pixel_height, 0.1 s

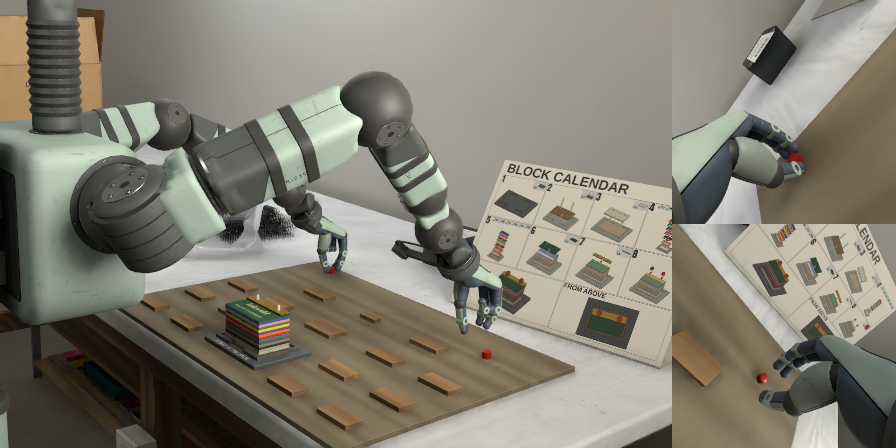R 236 494 1332, 4 100 2, 78 -5 62, 28, tips 13 19 105, 20 59 105, 5 60 106, -8 34 55. L 12 541 1770, 5 100 4, -78 6 -62, 11, tips 13 -26 105, 20 -48 106, 5 -51 106, -8 -34 56. Base. Camera 566, 1 25 97, 100 -4 0

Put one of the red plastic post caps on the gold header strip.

R495326067501500499500t500500500i500500500m500501500r500500499 L332265025500500500496t500496499i500501499m500502499r500500500 B500500500
